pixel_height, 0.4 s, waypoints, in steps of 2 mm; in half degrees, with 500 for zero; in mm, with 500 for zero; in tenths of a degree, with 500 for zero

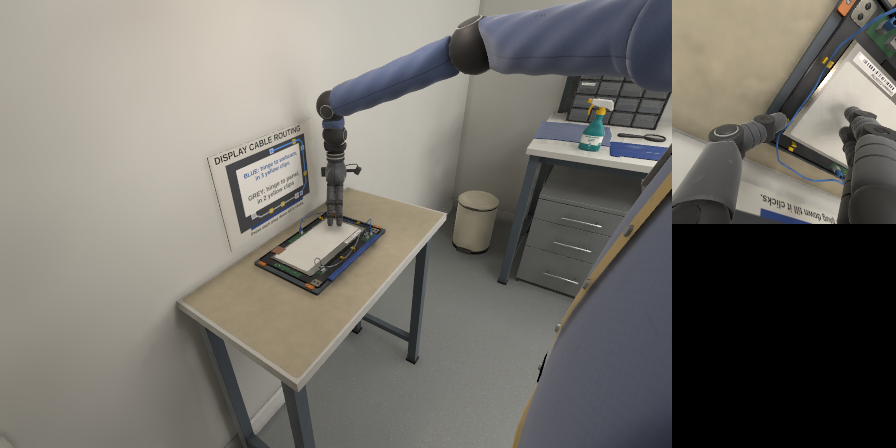R -26 603 1080, -2 100 -7, -10 -8 -99, 75, tips 0 -8 175, 15 90 178, -15 90 178. Base. Camera 1468, -3 52 85, 100 5 0

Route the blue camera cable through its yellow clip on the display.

R336207434500500500499t500501500i500499500m500497500 B500500500
